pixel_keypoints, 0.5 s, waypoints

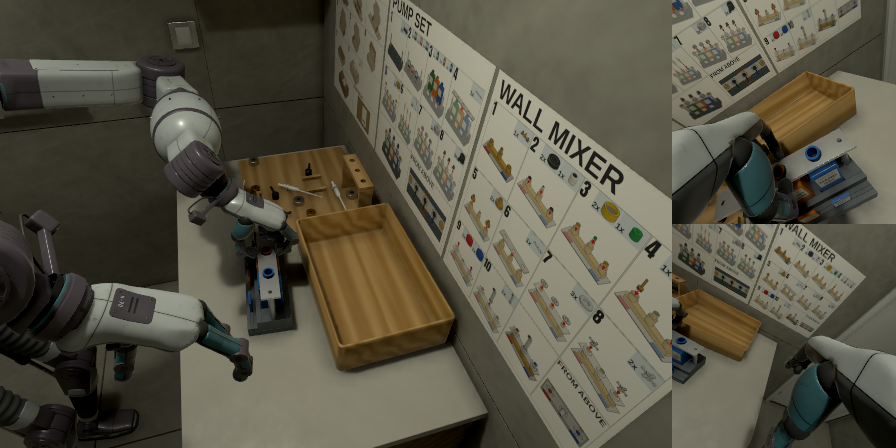R -195 178 533, -2 72 69, 99 -7 10, 119, tips 21 -14 152, 30 130 154, 6 130 154. L -153 66 938, -3 76 65, -98 11 -17, 19, tips 24 -30 134, 26 -83 136, 9 -56 79. Camera 1711, 2 -72 -69

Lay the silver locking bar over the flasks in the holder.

R320625500290716500402700500t500500500i500500500m500500500 L426488509426549510437547507t500494497i501508497m500500501
